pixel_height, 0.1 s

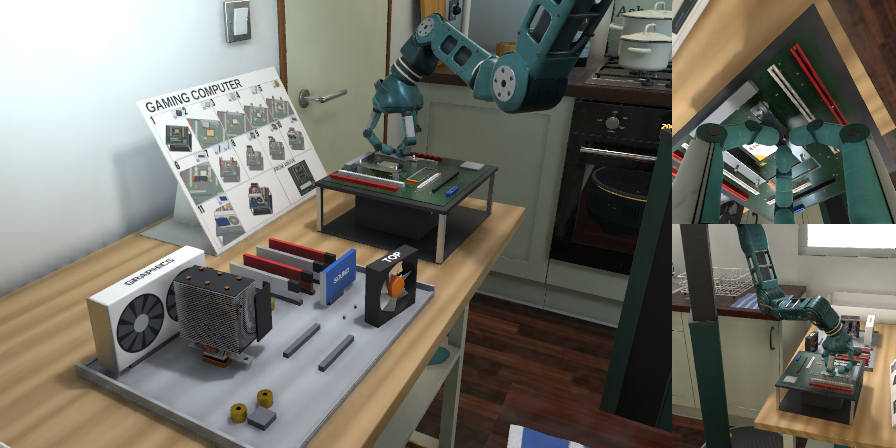R 123 362 1151, 2 100 -1, 98 -2 -18, 14, tips 0 -15 136, 13 8 136, -13 7 136. Base. Camera 488, 0 41 91, 100 0 0

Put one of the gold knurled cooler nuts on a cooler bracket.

R396150135500500500499t500500500i500500500m500500500 B500500500
